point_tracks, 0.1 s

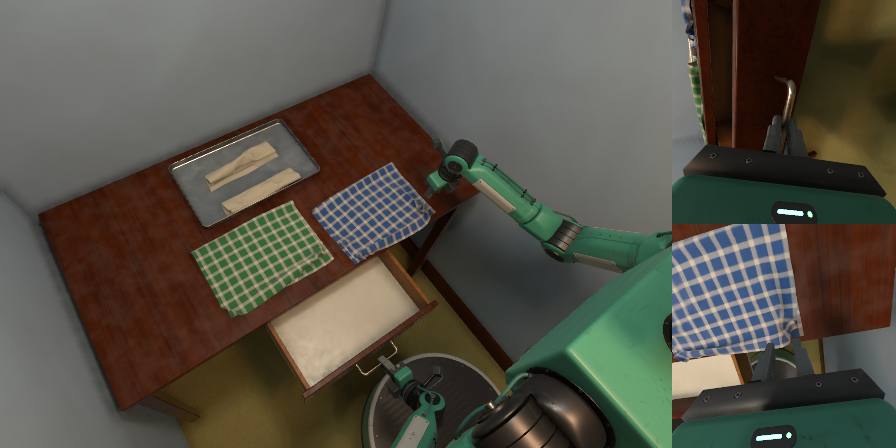R 304 -100 1315, -16 39 91, 82 -46 34, 26. L 142 415 1255, -50 -34 80, 26 82 51, 10. Base. Camera 1996, 9 -49 -87
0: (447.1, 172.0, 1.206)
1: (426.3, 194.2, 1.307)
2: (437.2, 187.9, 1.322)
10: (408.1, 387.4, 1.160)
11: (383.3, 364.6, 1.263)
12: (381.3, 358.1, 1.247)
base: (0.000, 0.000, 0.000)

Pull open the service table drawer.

0: (447.3, 172.0, 1.205)
1: (426.5, 194.2, 1.306)
2: (437.4, 187.9, 1.322)
10: (411.0, 390.8, 1.153)
11: (385.5, 366.6, 1.253)
12: (384.2, 362.2, 1.243)
